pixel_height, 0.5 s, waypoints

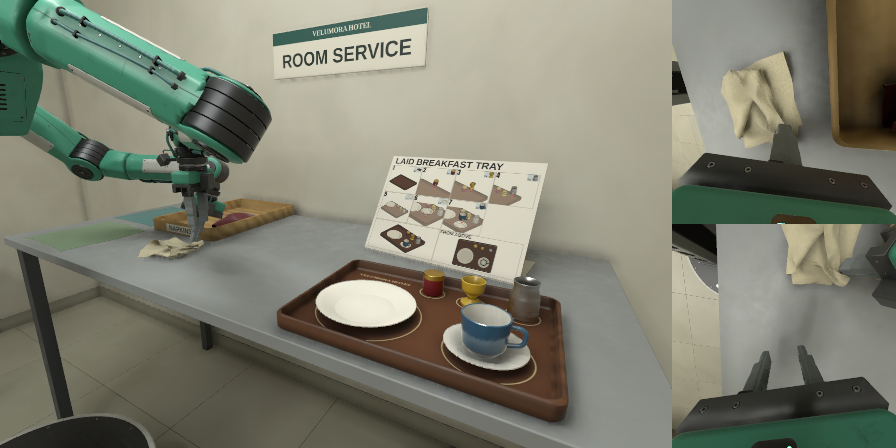R -343 208 846, 0 100 -1, 18 1 98, 39. L -421 302 998, -28 93 -25, 70 37 61, 0. Base. Camera 335, 0 25 97, 100 0 0

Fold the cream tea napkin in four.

R197218126500500499500 L183229058510500489527 B500500500
